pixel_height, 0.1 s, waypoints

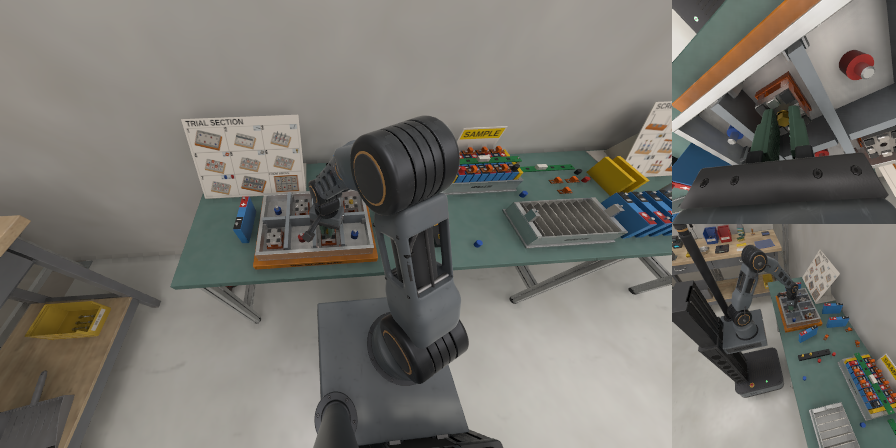R -26 625 407, 1 100 -1, -95 1 32, 15. Base. Head -5 56. Camera 718, 0 83 56, 100 0 0

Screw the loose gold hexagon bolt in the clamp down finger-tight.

R327228093500500500486 E500499
